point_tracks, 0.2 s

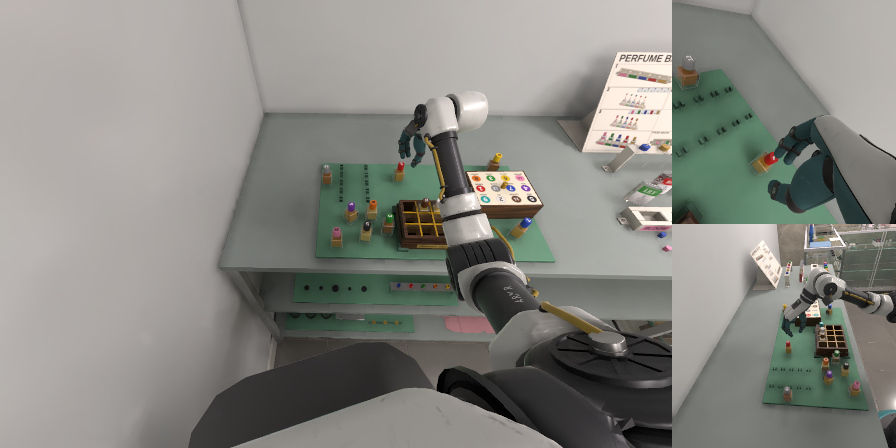R 205 -182 771, 0 60 80, -35 -75 56, 27, tips 15 26 124, 24 68 126, 6 68 126, -10 41 66, -21 39 59. Base. Camera 642, 0 -59 -81
0: (419.5, 118.3, 0.675)
1: (413.2, 162.6, 0.758)
2: (404.8, 152.2, 0.784)
3: (0.015, 0.026, 0.124)
4: (0.024, 0.068, 0.126)
5: (0.006, 0.068, 0.126)
6: (-0.010, 0.041, 0.066)
7: (-0.021, 0.039, 0.059)
base: (0.000, 0.000, 0.000)

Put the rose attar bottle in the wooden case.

0: (413.9, 118.9, 0.699)
1: (407.3, 161.8, 0.782)
2: (402.0, 151.2, 0.810)
6: (-0.010, 0.041, 0.065)
